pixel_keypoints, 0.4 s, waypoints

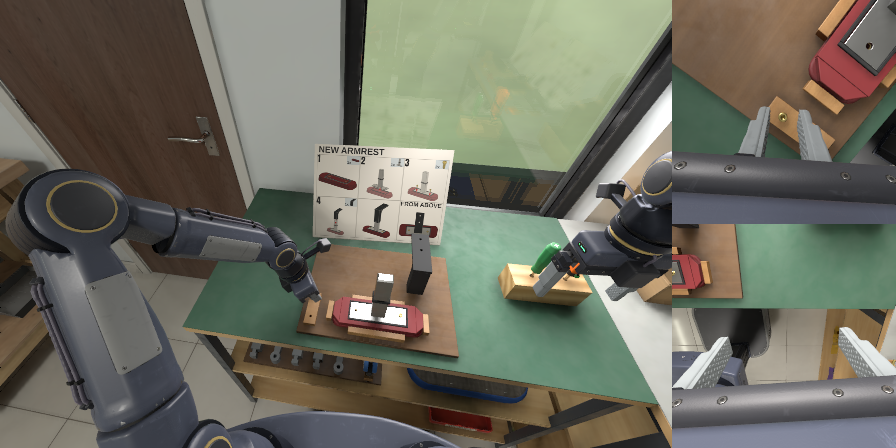R 405 111 478, 0 70 71, 100 5 -4, 110. L -58 178 748, 29 58 76, 39 66 -64, 28. Base. Camera 718, 0 -70 -71

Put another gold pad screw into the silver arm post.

R792527500700594500779600500 L460577524480617521474595520 B500500500
